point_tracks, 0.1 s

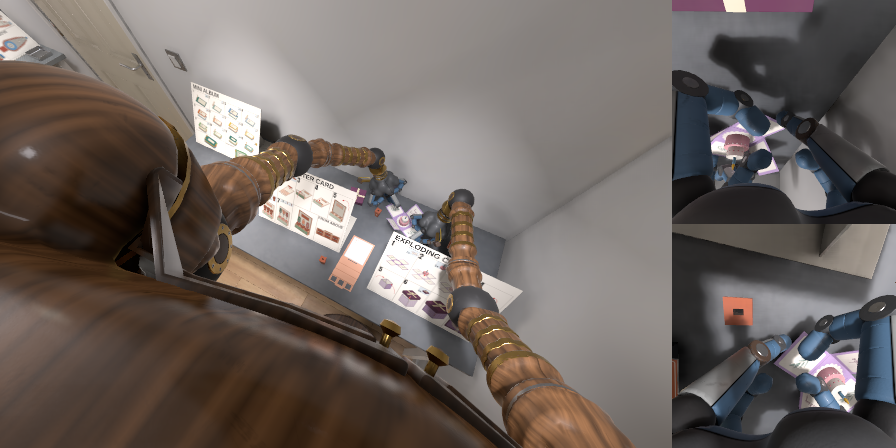R 366 73 1093, -26 55 79, -45 -80 41, 14, tips 0 0 178, 34 0 132, 0 34 132, -34 0 132. L 258 -116 1191, 38 50 78, -40 -67 62, 14, tips 0 -1 178, 34 0 132, 0 -35 132, -34 0 132. Camera 1026, 0 -45 -89
0: (433.6, 224.7, 0.998)
1: (420.2, 242.8, 1.086)
2: (415.7, 236.4, 1.100)
3: (0.000, 0.000, 0.178)
4: (0.034, 0.000, 0.132)
5: (0.000, 0.034, 0.132)
6: (-0.034, 0.000, 0.132)
10: (383.0, 183.3, 1.097)
11: (386.8, 196.7, 1.201)
12: (390.6, 201.0, 1.180)
13: (0.000, -0.001, 0.178)
14: (0.034, 0.000, 0.132)
15: (0.000, -0.035, 0.132)
16: (-0.034, 0.000, 0.132)

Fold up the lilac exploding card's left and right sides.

0: (432.2, 223.4, 1.002)
1: (419.1, 241.6, 1.090)
2: (414.4, 235.1, 1.104)
3: (0.000, 0.000, 0.179)
10: (383.4, 183.8, 1.096)
11: (387.0, 197.3, 1.201)
12: (391.0, 201.8, 1.179)
13: (0.000, 0.001, 0.180)
14: (0.034, 0.000, 0.133)
16: (-0.035, 0.000, 0.132)
